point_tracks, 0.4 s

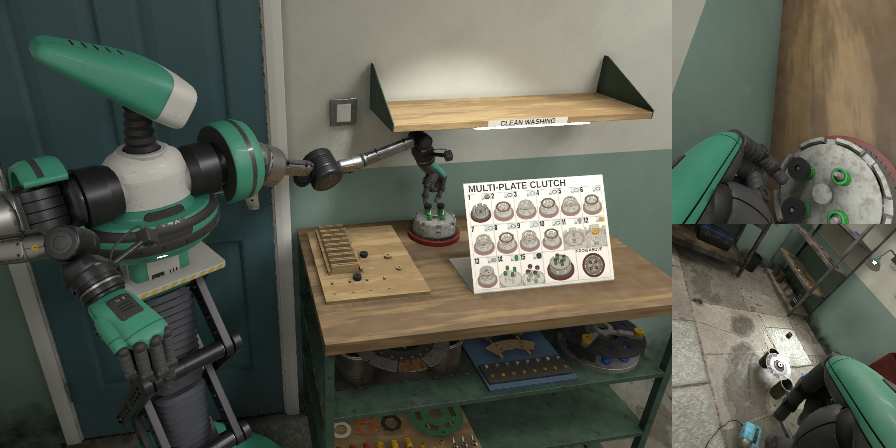R -251 218 740, 11 93 36, 80 14 -58, 5, tips 15 32 125, 16 61 126, 7 43 74, -10 40 66, -21 39 59. L 311 -80 1695, -16 94 32, -74 10 -67, 26, tips 15 -19 124, 15 -75 125, 6 -43 74, -10 -40 66, -21 -39 59. Base. Camera 801, 0 -90 -44
0: (138.2, 302.4, 0.697)
1: (153.4, 373.1, 0.748)
2: (163.8, 378.5, 0.733)
3: (0.015, 0.032, 0.125)
4: (0.016, 0.061, 0.126)
5: (0.007, 0.043, 0.074)
6: (-0.010, 0.040, 0.066)
7: (-0.021, 0.039, 0.059)
10: (438.4, 162.5, 1.657)
11: (426.0, 198.8, 1.679)
12: (434.6, 197.8, 1.710)
13: (0.015, -0.019, 0.124)
14: (0.015, -0.075, 0.125)
15: (0.006, -0.043, 0.074)
16: (-0.010, -0.040, 0.066)
17: (-0.021, -0.039, 0.059)
base: (0.000, 0.000, 0.000)

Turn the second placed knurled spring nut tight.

0: (138.3, 302.9, 0.697)
1: (153.5, 373.6, 0.747)
2: (164.1, 379.0, 0.733)
3: (0.015, 0.033, 0.125)
5: (0.006, 0.043, 0.074)
10: (442.4, 165.2, 1.662)
11: (429.9, 201.3, 1.685)
12: (438.4, 200.2, 1.715)
14: (0.014, -0.075, 0.125)
15: (0.007, -0.043, 0.074)
16: (-0.010, -0.040, 0.065)
17: (-0.021, -0.039, 0.058)
base: (0.000, 0.000, 0.001)
